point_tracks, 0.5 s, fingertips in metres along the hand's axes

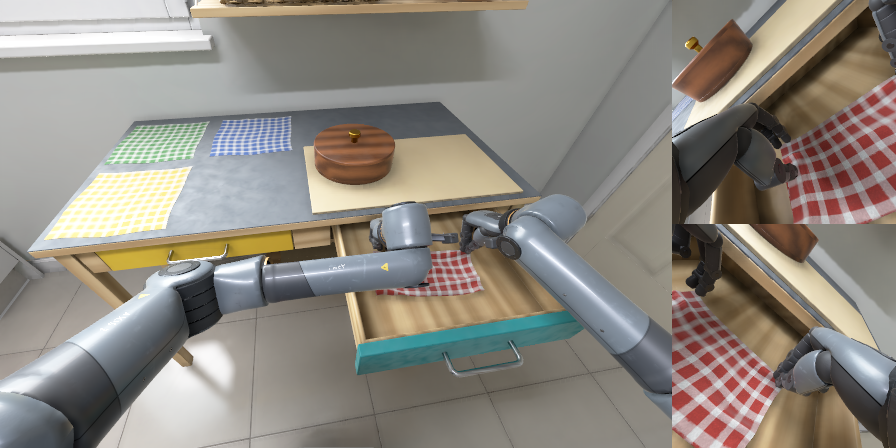R 319 56 666, -1 69 72, -23 -71 67, 0, tips 15 42 124, 24 48 124, 6 49 124, -14 43 56. L 122 71 655, 0 73 69, 9 68 -72, 35, tips 15 -21 123, 26 -72 126, 6 -73 126, -13 -40 66. Base. Head 0 45. Camera 1220, 0 -71 -71
0: (486.1, 210.5, 0.579)
1: (468.2, 249.2, 0.660)
2: (463.7, 243.0, 0.673)
3 thumb: (0.015, 0.042, 0.124)
4 index: (0.024, 0.048, 0.124)
5 middle: (0.006, 0.049, 0.124)
6 ring: (-0.014, 0.043, 0.056)
10: (393.4, 215.4, 0.573)
11: (388.7, 261.8, 0.635)
12: (383.6, 244.2, 0.675)
13 thumb: (0.015, -0.021, 0.123)
14 index: (0.026, -0.072, 0.126)
15 middle: (0.006, -0.073, 0.126)
16 ring: (-0.013, -0.040, 0.066)
base: (0.000, 0.000, 0.000)
head: (-0.002, 0.785)

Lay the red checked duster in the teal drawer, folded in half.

0: (486.1, 210.5, 0.579)
1: (468.3, 249.3, 0.659)
2: (463.7, 242.9, 0.673)
3 thumb: (0.021, 0.075, 0.106)
4 index: (0.023, 0.032, 0.117)
5 middle: (0.006, 0.033, 0.115)
6 ring: (-0.013, 0.042, 0.057)
10: (392.4, 220.2, 0.583)
11: (388.8, 268.1, 0.639)
12: (382.8, 247.6, 0.688)
13 thumb: (0.016, -0.015, 0.123)
14 index: (0.026, -0.077, 0.125)
15 middle: (0.006, -0.078, 0.125)
head: (0.000, 0.785)
